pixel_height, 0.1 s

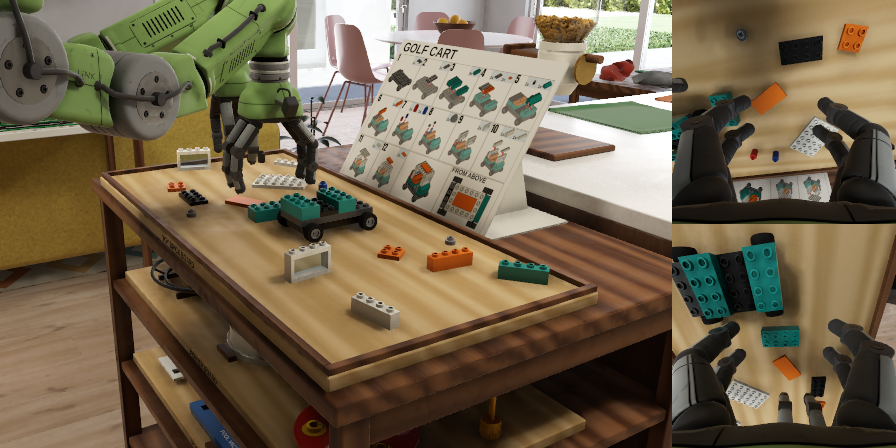R -96 312 1090, 0 100 -1, -89 -1 -46, 99, tips 18 -57 147, 18 58 147, -18 57 147, -18 -57 147. L -168 299 1205, 1 100 0, -35 0 94, 74, tips 18 45 146, 18 -45 147, -18 -44 146, -18 45 146. Base. Camera 404, 0 34 94, 100 -1 0

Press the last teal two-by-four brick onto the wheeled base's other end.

R265180077501500500499t500500500i500500500m500500500r500501500 L209146104500506501500t500500500i500499500m500500500r500500500 B500500500
